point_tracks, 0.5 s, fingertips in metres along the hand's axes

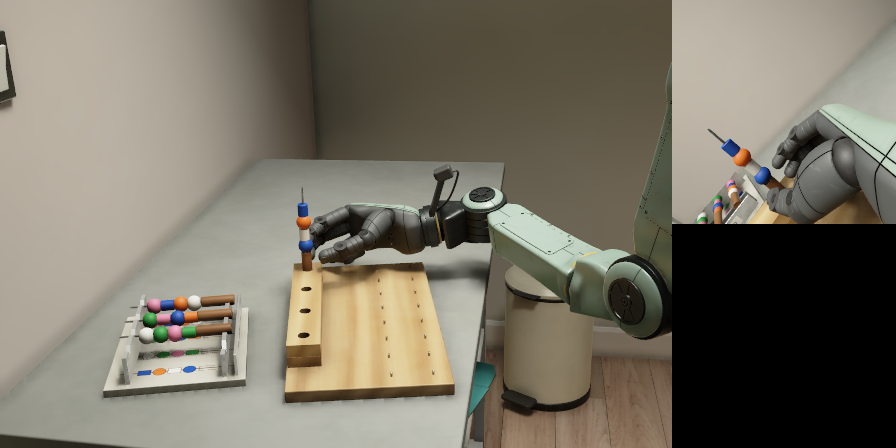R -24 40 1306, -77 44 -47, -60 -25 76, 23, tips 19 35 148, 31 77 150, 8 77 150, -14 48 79. Camera 567, -5 -94 -35
0: (377.9, 214.9, 1.362)
1: (327.3, 253.0, 1.289)
2: (310.6, 245.3, 1.322)
3 thumb: (0.019, 0.035, 0.148)
4 index: (0.031, 0.077, 0.150)
5 middle: (0.008, 0.077, 0.150)
6 ring: (-0.014, 0.048, 0.079)

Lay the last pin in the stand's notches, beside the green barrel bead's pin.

0: (368.9, 219.0, 1.352)
1: (315.4, 256.8, 1.284)
2: (302.7, 250.6, 1.309)
3 thumb: (0.020, 0.040, 0.148)
4 index: (0.031, 0.070, 0.150)
5 middle: (0.008, 0.071, 0.150)
